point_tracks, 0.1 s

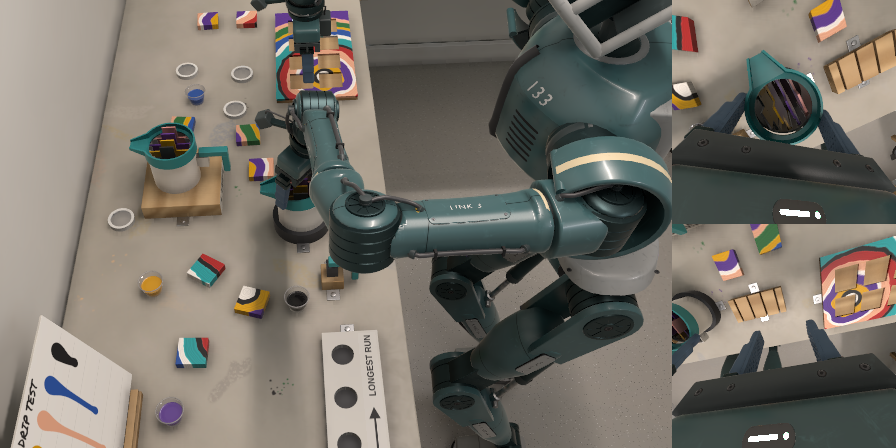R -54 -308 1375, 0 61 79, -5 -79 61, 60. L -64 -73 1287, -16 50 85, 60 -64 48, 97. Base. Camera 1887, 0 -61 -79
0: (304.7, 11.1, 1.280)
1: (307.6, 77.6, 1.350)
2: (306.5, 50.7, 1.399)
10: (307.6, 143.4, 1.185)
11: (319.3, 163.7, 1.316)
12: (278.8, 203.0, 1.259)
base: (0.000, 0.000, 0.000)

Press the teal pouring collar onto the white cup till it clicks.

10: (313.0, 148.7, 1.186)
11: (318.2, 166.7, 1.315)
12: (281.1, 202.7, 1.264)
